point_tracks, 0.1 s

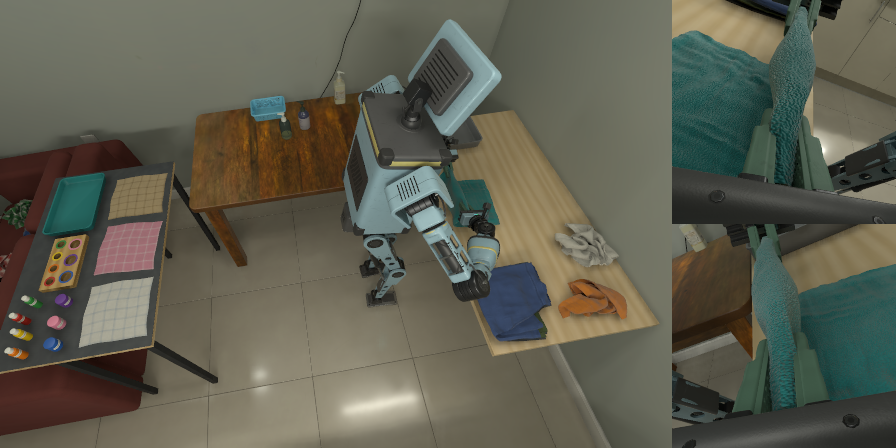R 574 -85 1582, -13 -59 80, 99 -5 13, 15. L 544 -234 1685, 15 96 -24, -98 10 -19, 12. Base. Camera 2207, -4 -55 -83
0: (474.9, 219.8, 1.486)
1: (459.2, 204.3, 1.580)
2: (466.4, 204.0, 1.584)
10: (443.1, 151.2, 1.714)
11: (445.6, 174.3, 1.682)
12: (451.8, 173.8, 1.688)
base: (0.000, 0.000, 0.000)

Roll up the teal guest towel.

0: (476.8, 219.5, 1.480)
1: (462.1, 202.3, 1.568)
2: (467.8, 202.3, 1.573)
10: (444.0, 150.0, 1.711)
11: (447.9, 172.2, 1.671)
12: (452.7, 172.0, 1.678)
